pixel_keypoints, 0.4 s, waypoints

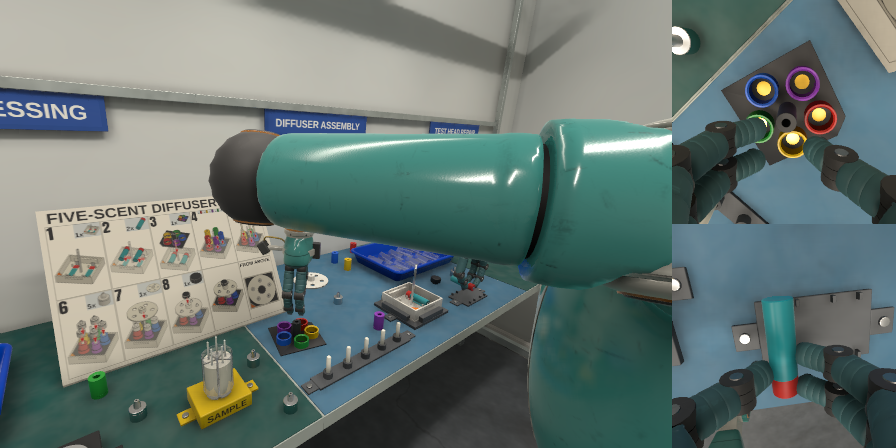R 347 154 872, 2 94 33, 81 -21 55, 12, tips 0 -15 144, 12 14 146, -12 15 145. L -79 163 686, -5 97 24, 10 -23 97, 24, tips 0 21 145, 12 -20 147, -12 -20 147. Base. Camera 436, 5 -96 -28

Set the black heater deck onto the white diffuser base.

R619485473615552479623552455t500517492i500483493m500488495 L463534501t500499501i500500500m500500500 B500500500
